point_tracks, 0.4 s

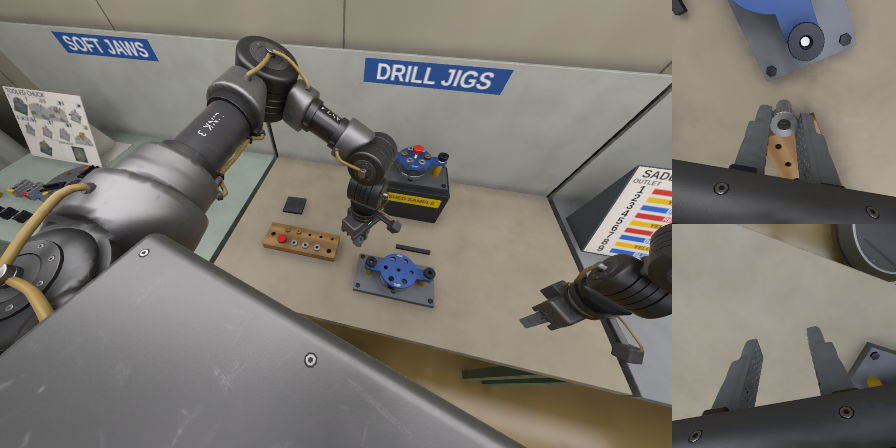R 457 216 512, 1 59 81, -95 26 -19, 40. L 71 44 664, 1 58 81, -76 53 -38, 22. Base. Head 28 54. Camera 711, 0 -59 -81
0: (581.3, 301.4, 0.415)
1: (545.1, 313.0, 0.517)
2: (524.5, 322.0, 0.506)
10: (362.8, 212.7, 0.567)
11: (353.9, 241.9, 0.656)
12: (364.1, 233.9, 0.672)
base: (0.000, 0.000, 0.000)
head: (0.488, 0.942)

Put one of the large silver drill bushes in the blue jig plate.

0: (581.0, 301.5, 0.415)
1: (544.8, 313.1, 0.517)
2: (524.3, 322.1, 0.506)
10: (404.3, 212.2, 0.524)
11: (391.4, 241.1, 0.618)
12: (396.2, 237.1, 0.625)
